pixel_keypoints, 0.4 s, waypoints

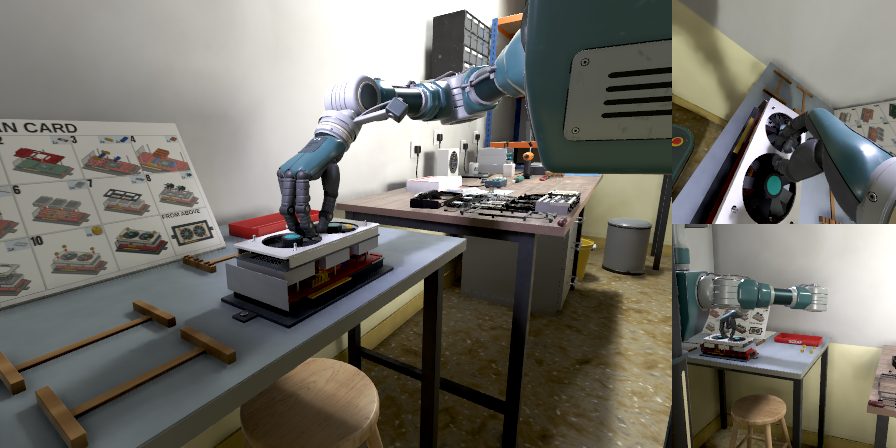R -33 5 543, 0 99 16, -69 12 -72, 15, tips 16 31 124, 24 61 126, 7 62 125, -10 41 60, -22 40 55. Base. Camera 213, -3 -98 -22

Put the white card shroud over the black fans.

R476355501486476504467480498t499498501i500500500m500500500r500500504l500500503 B500500500
